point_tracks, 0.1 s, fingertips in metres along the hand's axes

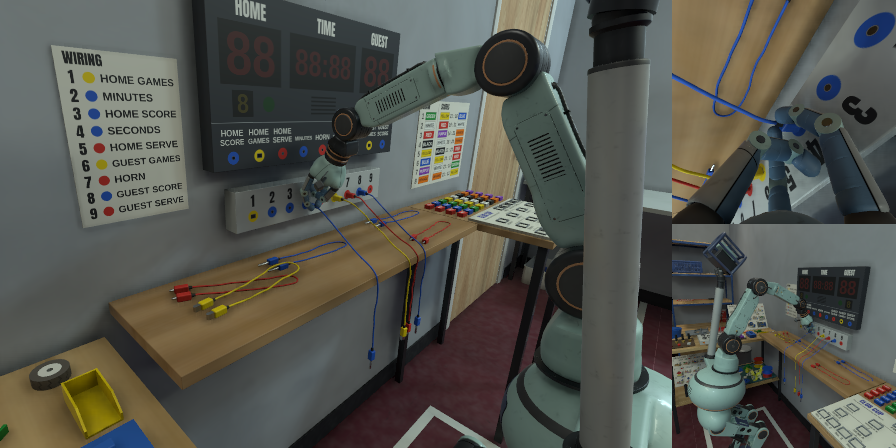R -62 -52 1012, -40 71 58, -63 -67 39, 22, tips 0 28 101, 12 -9 141, -13 -5 143. Base. Camera 1262, 5 -95 -32
0: (329.4, 168.0, 0.942)
1: (316.7, 208.7, 1.003)
2: (307.2, 198.4, 1.020)
3 thumb: (0.000, 0.028, 0.101)
4 index: (0.012, -0.009, 0.141)
5 middle: (-0.013, -0.005, 0.143)
base: (0.000, 0.000, 0.000)

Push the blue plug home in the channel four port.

0: (328.7, 167.9, 0.944)
1: (315.9, 208.5, 1.005)
2: (306.3, 197.9, 1.022)
3 thumb: (0.000, 0.027, 0.099)
4 index: (0.014, 0.001, 0.142)
5 middle: (-0.017, 0.001, 0.143)
